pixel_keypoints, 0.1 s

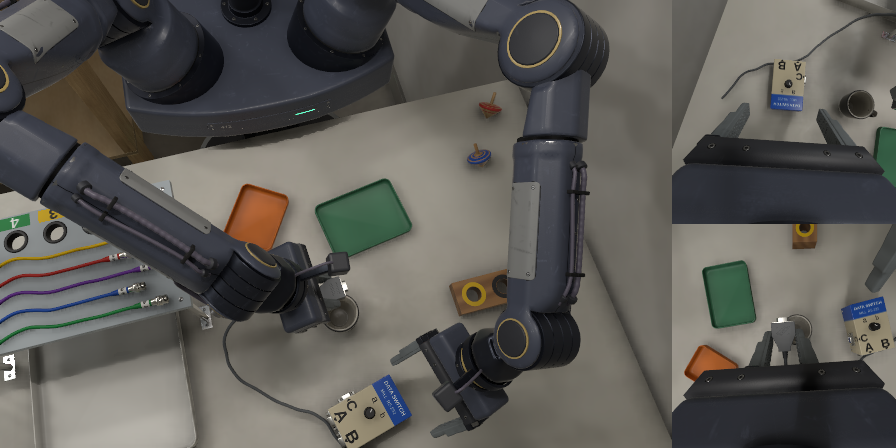R -14 100 792, 41 16 90, 32 89 -31, 32. L 117 236 745, -45 51 73, -48 -83 28, 98. Base. Camera 910, 1 -33 -94

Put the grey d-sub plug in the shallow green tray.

R472544526503548517508566530 L637711500 B500500500
